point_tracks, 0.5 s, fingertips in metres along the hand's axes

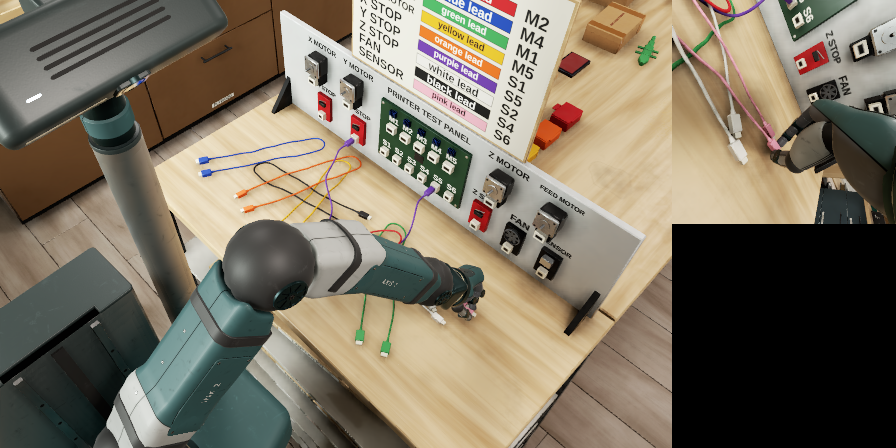R 251 161 1128, 28 73 63, 55 -66 51, 0, tips 15 36 123, 16 59 124, 7 44 64. Base. Camera 1009, -1 -62 -78
0: (459.5, 265.4, 1.052)
1: (466.6, 313.0, 1.123)
2: (471.4, 305.1, 1.133)
3 thumb: (0.015, 0.036, 0.123)
4 index: (0.016, 0.059, 0.124)
5 middle: (0.007, 0.044, 0.064)
base: (0.000, 0.000, 0.000)

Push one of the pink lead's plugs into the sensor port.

0: (453.3, 278.1, 0.992)
1: (460.4, 328.2, 1.061)
2: (466.0, 320.1, 1.071)
3 thumb: (0.016, 0.039, 0.123)
4 index: (0.017, 0.055, 0.124)
5 middle: (0.007, 0.044, 0.065)
